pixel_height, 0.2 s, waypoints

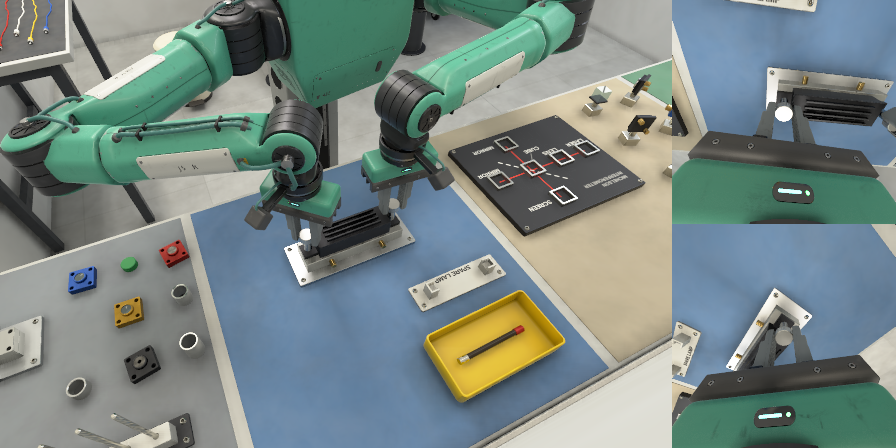R -57 520 385, 0 100 1, -94 0 35, 25. L 95 520 453, 0 100 1, -94 1 -34, 25. Base. Camera 606, -1 79 62, 100 1 0

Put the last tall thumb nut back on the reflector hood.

R305234086500580501496 L392202088500581501496 B500500500
